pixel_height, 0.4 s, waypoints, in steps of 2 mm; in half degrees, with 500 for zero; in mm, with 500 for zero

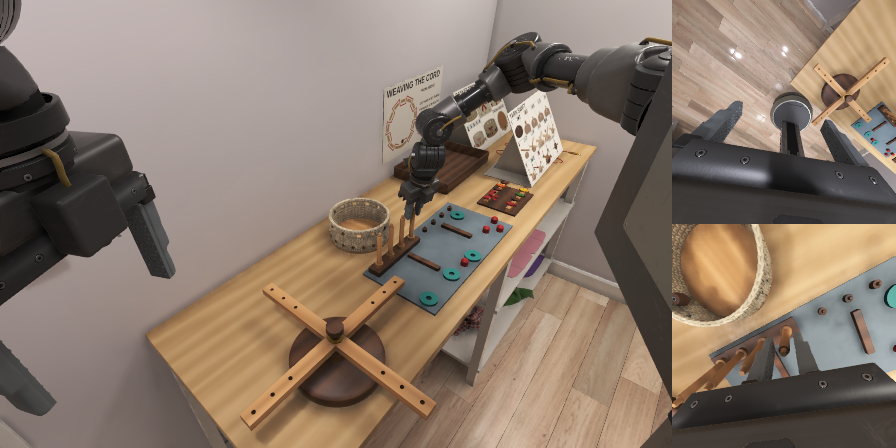R 199 628 927, -10 98 17, 85 0 53, 27. L -178 201 178, 0 100 0, 28 0 96, 110. Camera 1552, -3 58 82, 100 5 0

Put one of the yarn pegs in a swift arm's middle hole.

R411213460500500500500 L104317676
